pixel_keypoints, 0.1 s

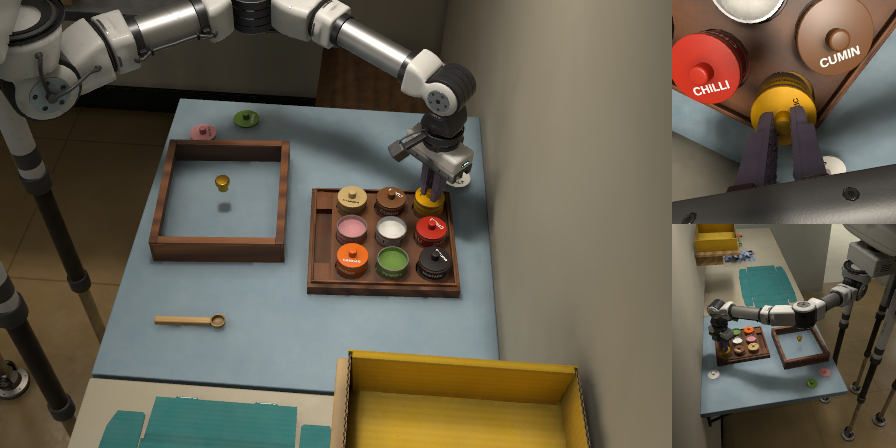R 168 -58 1327, -3 66 75, -68 -56 47, 12. Base. Camera 1026, 2 -66 -75

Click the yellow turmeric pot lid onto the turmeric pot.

R603378504598459504588447502 B500500500
